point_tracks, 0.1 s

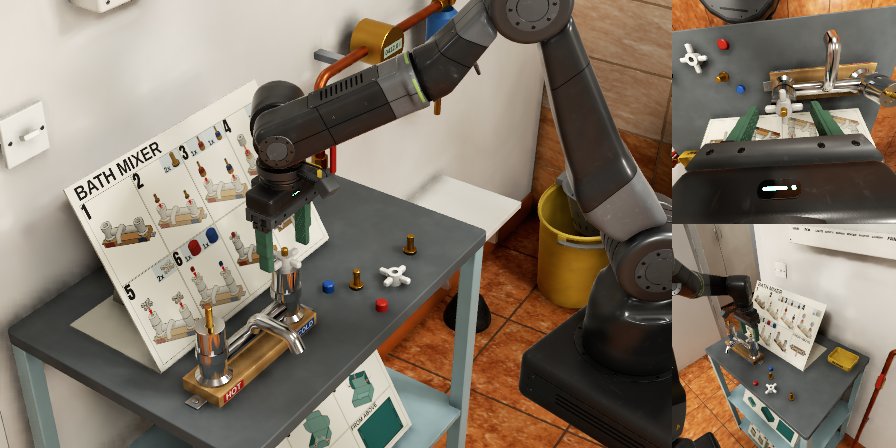R -75 37 1556, 1 83 56, -58 46 -67, 75. Base. Camera 1046, 0 -83 -56
0: (280.8, 178.7, 1.488)
1: (303.2, 233.1, 1.588)
2: (263.7, 263.9, 1.524)
base: (0.000, 0.000, 0.000)

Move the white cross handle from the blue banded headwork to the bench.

0: (281.9, 187.1, 1.496)
1: (303.8, 240.8, 1.595)
2: (264.6, 271.6, 1.532)
